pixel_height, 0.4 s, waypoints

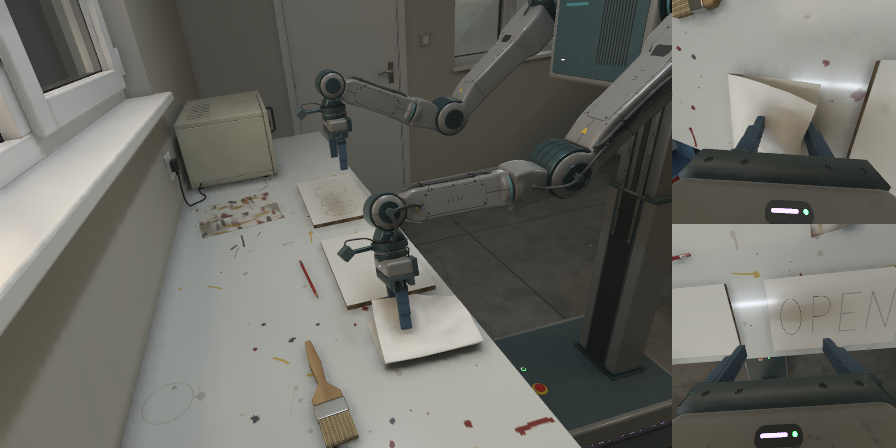R -36 381 1153, 0 100 0, -22 0 97, 110. L 64 540 636, 6 93 -36, -17 36 92, 55. Camera 565, -5 45 89, 99 11 0

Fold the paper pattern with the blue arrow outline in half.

R337158184 L400318022504500501501
